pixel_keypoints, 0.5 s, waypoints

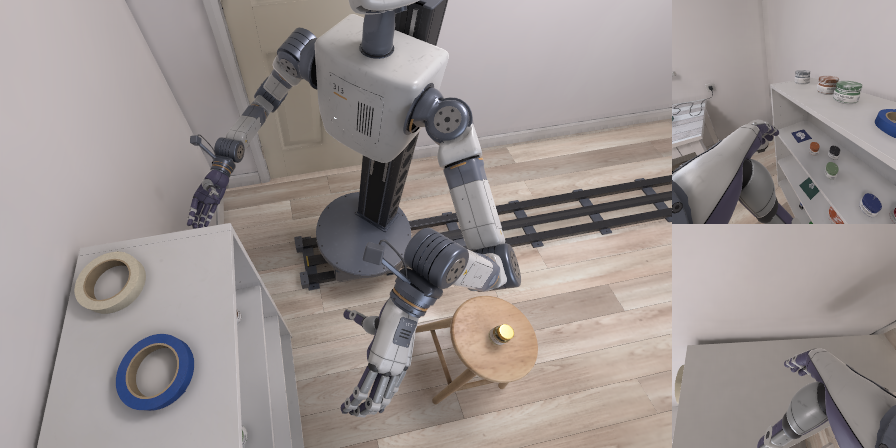R -368 -38 925, 23 68 -69, -71 61 36, 96, tips 15 -12 123, 21 106 124, 4 106 125, -13 107 122, -28 104 102. L 17 221 548, -60 48 64, 2 -79 61, 96, tips 15 27 115, 21 -120 115, 4 -120 117, -12 -121 112, -28 -117 92. Base. Camera 1649, -1 -51 -86

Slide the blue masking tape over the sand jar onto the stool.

R369439500379458500356497500 L466680306430645351408767336t500500500i500500500m500500500r500500500 B500500500
